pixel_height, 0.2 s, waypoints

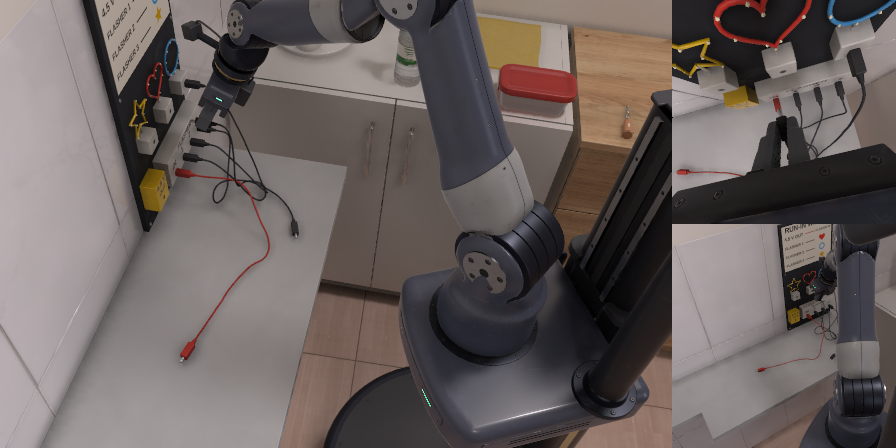R -192 791 907, -44 90 6, 16 1 99, 11. Base. Camera 990, 3 76 65, 100 -4 0

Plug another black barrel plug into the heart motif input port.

R196114200500502500489 B500500500
